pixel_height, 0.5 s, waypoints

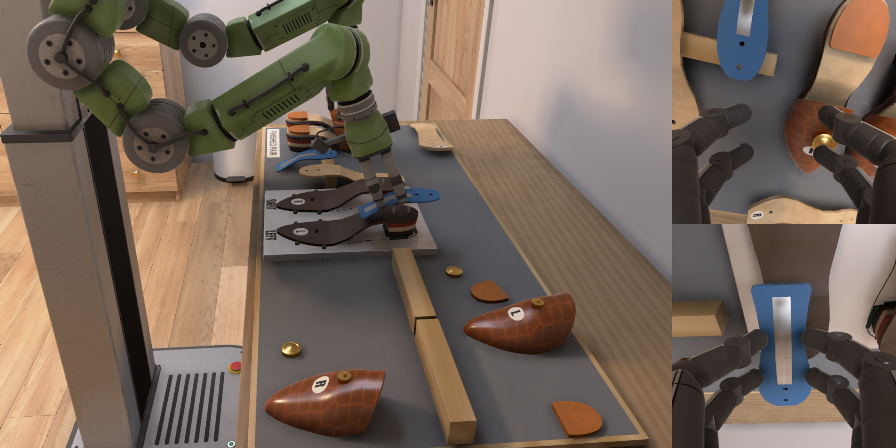R 93 458 949, 35 94 2, -8 0 100, 25, tips 18 -20 146, 18 21 146, -18 25 147, -18 -26 147. L 20 440 1344, 0 100 0, -28 0 96, 51, tips 19 34 147, 18 -33 147, -18 -33 147, -18 34 147. Base. Camera 565, 0 48 88, 100 -1 0

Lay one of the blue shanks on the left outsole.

R366200085501500500485t500508497i500485495m500483494r500518494 L342108125500501500501t500500500i500499500m500500500r500500500 B500500500
